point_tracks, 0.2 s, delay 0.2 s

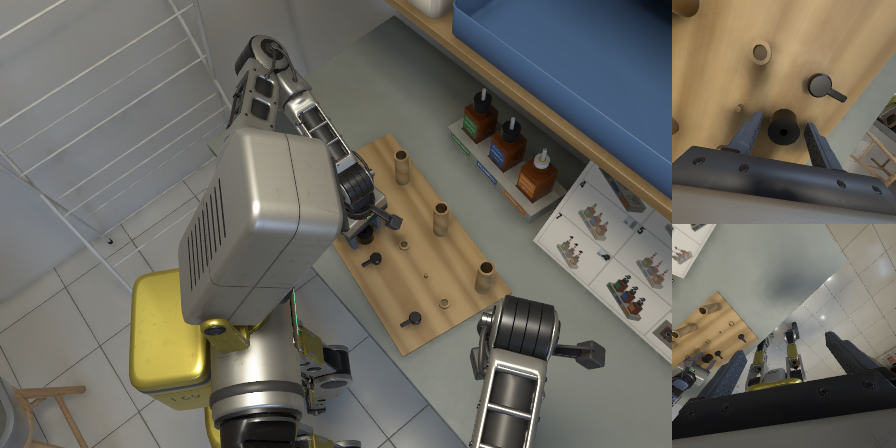R 221 206 817, 13 46 88, 12 87 -48, 110. L 62 20 1330, 14 46 88, -73 65 -23, 59. Base. Camera 2049, -13 -47 -88
0: (511.9, 351.9, 0.712)
1: (489.1, 330.7, 0.848)
2: (513.5, 427.3, 0.786)
10: (357.8, 205.7, 1.225)
11: (350.3, 244.4, 1.321)
12: (376.5, 220.6, 1.339)
base: (0.000, 0.000, 0.000)

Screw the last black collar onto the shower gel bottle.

0: (512.0, 351.8, 0.712)
1: (489.1, 330.6, 0.848)
2: (513.6, 427.2, 0.786)
10: (357.9, 205.7, 1.225)
11: (356.4, 239.0, 1.325)
12: (370.7, 225.9, 1.335)
